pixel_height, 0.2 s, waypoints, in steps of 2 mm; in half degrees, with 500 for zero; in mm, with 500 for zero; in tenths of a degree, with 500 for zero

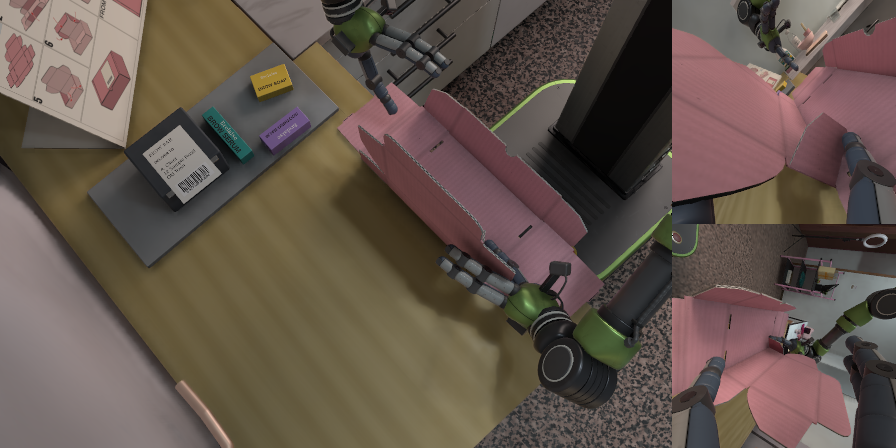R 28 978 533, 67 36 -65, 46 -89 -2, 126, tips 0 -75 145, 12 74 147, -12 74 147. L 112 1040 284, -67 13 73, 51 80 32, 126, tips 0 74 146, 12 -74 146, -12 -74 147. Base. Camera 1996, -8 95 31, 100 9 0

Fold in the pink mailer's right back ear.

R376101497489470507500t500500500i500500500m500500500 L473253473496500501500t500529481 B500500500
